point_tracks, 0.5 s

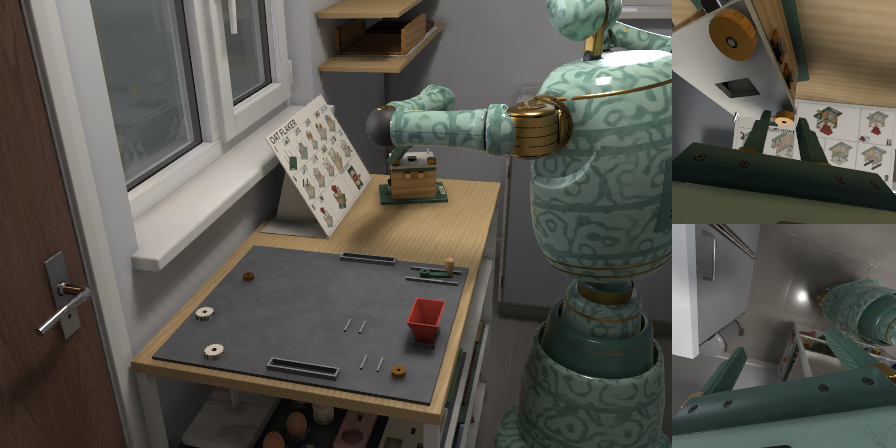R 765 -365 2006, 4 90 43, 21 41 -89, 110. L 165 -184 1864, -45 63 63, -51 40 -76, 36. Base. Camera 772, -5 -90 -43
0: (596.7, 59.8, 1.954)
1: (580.1, 95.0, 2.063)
2: (604.0, 105.9, 1.948)
10: (417.7, 125.1, 1.789)
11: (390.2, 159.8, 1.843)
12: (399.2, 153.2, 1.886)
base: (0.000, 0.000, 0.000)

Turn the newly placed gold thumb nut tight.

0: (596.6, 59.8, 1.954)
1: (580.1, 95.1, 2.063)
2: (603.9, 106.0, 1.948)
10: (409.7, 120.3, 1.796)
11: (389.8, 160.3, 1.844)
12: (398.7, 153.8, 1.887)
